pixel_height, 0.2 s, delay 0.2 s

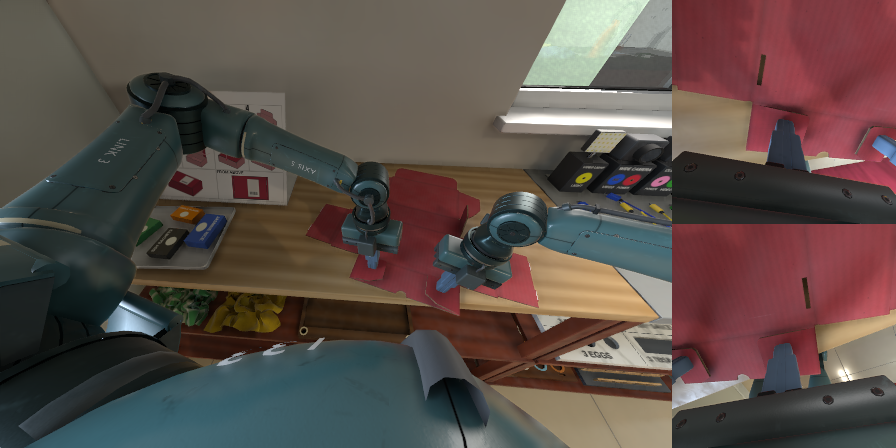R 226 426 237, -13 99 6, 92 14 -35, 0. L 85 426 294, 14 99 -5, 92 -14 -36, 0. Base. Head 21 46. Camera 447, 0 72 70, 100 0 0

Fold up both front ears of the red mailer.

R474282060496500490500 L355245059504500511500 B500500500
